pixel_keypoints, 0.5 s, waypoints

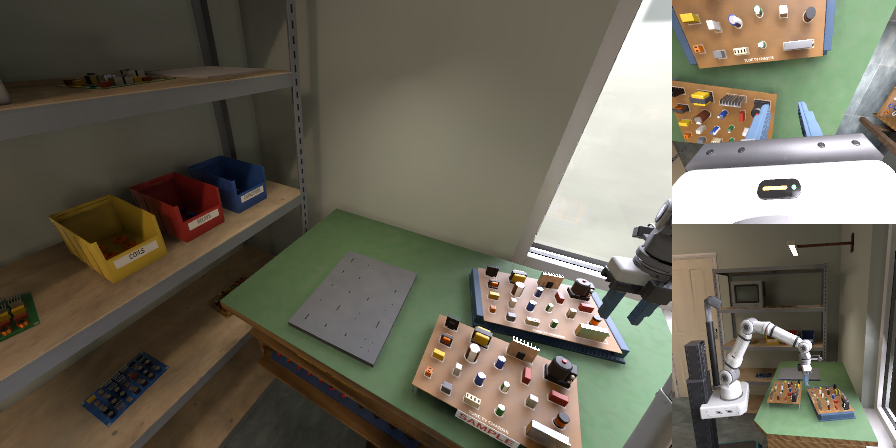R 565 180 578, 0 84 54, 95 17 -27, 40. Base. Camera 659, 0 -84 -54

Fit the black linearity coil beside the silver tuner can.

R814606380756670395796684392 B500500500
